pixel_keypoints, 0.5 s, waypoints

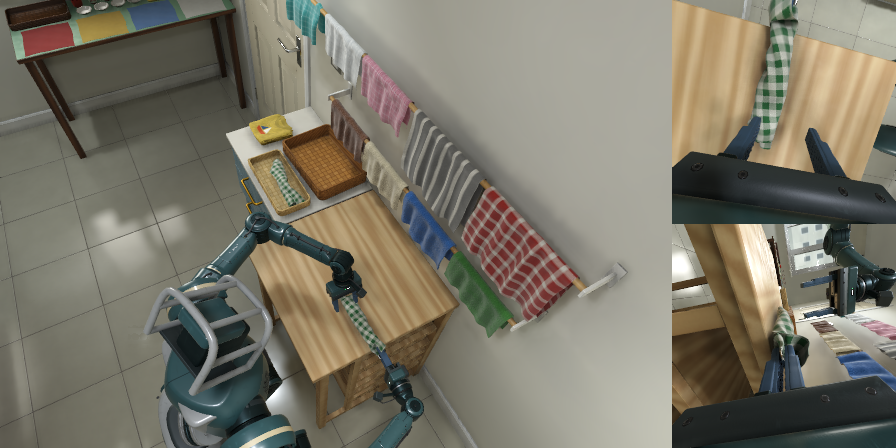R 148 425 1543, -43 -74 53, -1 -58 -82, 5. L 34 270 1566, 8 72 69, -88 38 -30, 63. Base. Camera 1510, 3 -59 -81

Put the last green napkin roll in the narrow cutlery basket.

R561736500543688497543686503 L527617491515655494538637497 B500500500
